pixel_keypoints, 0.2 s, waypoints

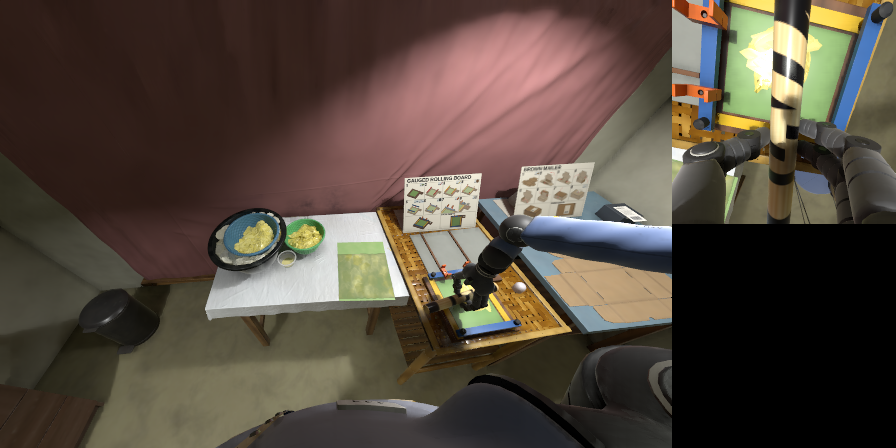R 483 278 856, 1 70 72, 29 69 -67, 31, tips 0 -27 176, 15 26 177, -15 26 178. Base. Camera 936, -1 -70 -72

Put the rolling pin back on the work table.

R642574471624593468631606479t500515495i500489497m500488496 B500500500
